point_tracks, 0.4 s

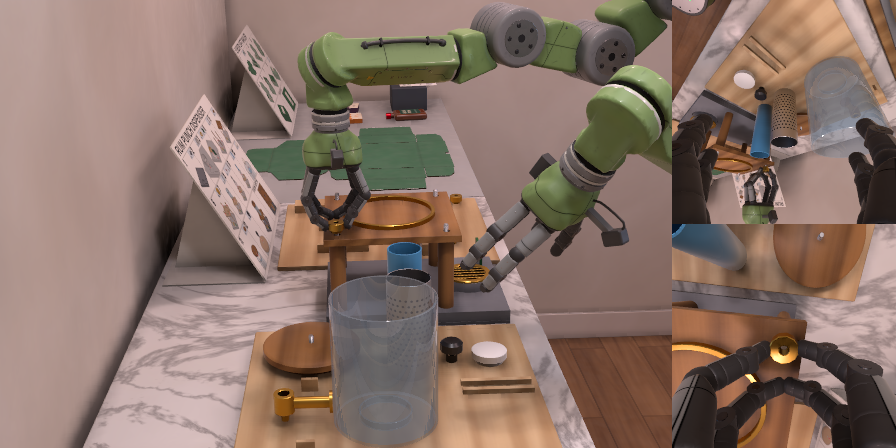R -2 -9 1516, 4 94 35, -99 8 -11, 19, tips 19 -17 145, 18 18 146, -18 5 141, -18 -5 141. L 226 38 1178, -37 64 67, -71 27 -65, 126, tips 18 74 146, 18 -74 147, -18 -74 147, -18 74 146. Base. Camera 697, -4 -94 -35
0: (330.8, 145.7, 1.475)
1: (345.5, 216.3, 1.519)
2: (321.8, 218.2, 1.514)
3: (0.019, -0.017, 0.145)
4: (0.018, 0.018, 0.146)
5: (-0.018, 0.005, 0.141)
6: (-0.018, -0.005, 0.141)
10: (565.9, 189.8, 1.097)
11: (479.1, 270.8, 1.130)
12: (547.6, 237.0, 1.225)
13: (0.018, 0.074, 0.146)
14: (0.018, -0.074, 0.147)
15: (-0.018, -0.074, 0.147)
16: (-0.018, 0.074, 0.146)
base: (0.000, 0.000, 0.000)

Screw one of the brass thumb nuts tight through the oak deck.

0: (340.8, 146.9, 1.470)
1: (348.6, 220.3, 1.504)
2: (338.0, 217.1, 1.519)
3: (0.019, 0.004, 0.135)
4: (0.018, -0.012, 0.131)
5: (-0.018, -0.011, 0.133)
6: (-0.018, 0.010, 0.133)
10: (565.4, 190.1, 1.097)
11: (478.7, 271.0, 1.130)
12: (547.2, 237.2, 1.225)
13: (0.018, 0.073, 0.147)
